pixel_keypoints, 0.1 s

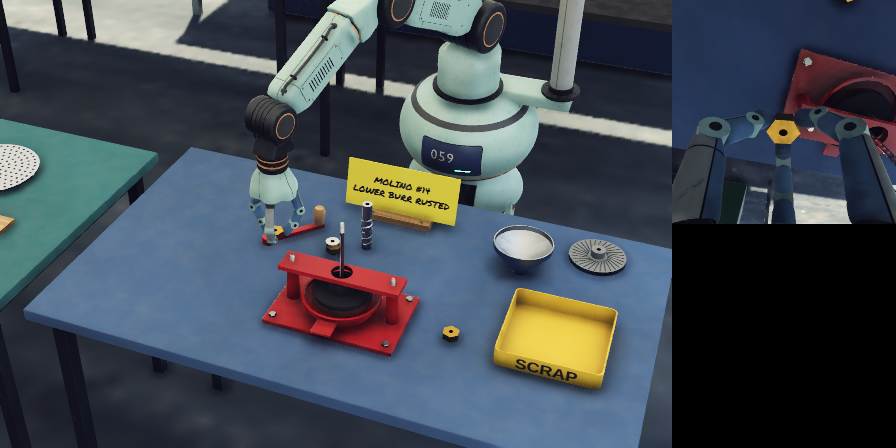R -119 15 1940, 0 82 57, 79 35 -50, 27, tips 0 -21 146, 18 11 146, -19 10 146. Base. Camera 2047, 0 -82 -57

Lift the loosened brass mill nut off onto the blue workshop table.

R422439521420508519430519521t500512494i486492493m515491492 B500500500
